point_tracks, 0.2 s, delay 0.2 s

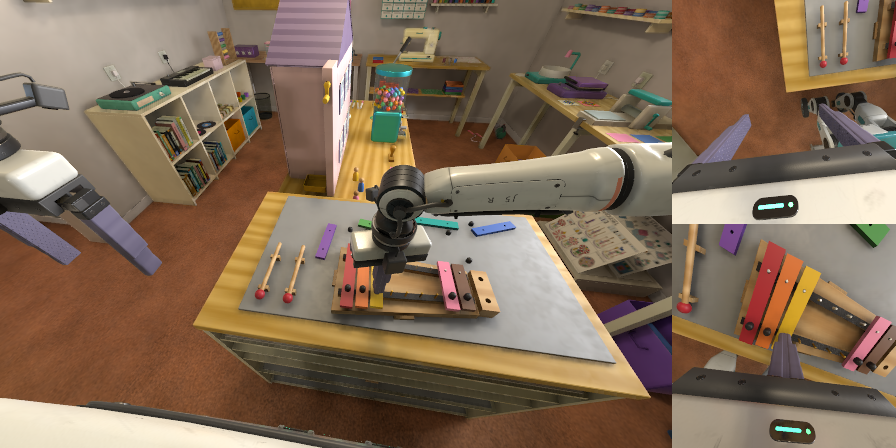R 94 137 495, 1 69 72, 99 -9 7, 0. L -340 52 332, 0 69 73, 99 10 -9, 128. Base. Head 8 47. Camera 534, 0 -69 -73
0: (385.7, 252.6, 0.408)
1: (373.2, 285.6, 0.494)
2: (382.0, 284.5, 0.495)
10: (23.6, 194.9, 0.245)
11: (151.2, 263.7, 0.325)
12: (61.4, 252.7, 0.338)
base: (0.000, 0.000, 0.000)
head: (0.133, 0.813)

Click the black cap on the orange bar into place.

0: (368.4, 252.6, 0.412)
1: (358.2, 285.2, 0.498)
2: (367.2, 284.2, 0.500)
10: (23.2, 194.2, 0.245)
11: (150.9, 263.1, 0.325)
12: (61.2, 252.1, 0.339)
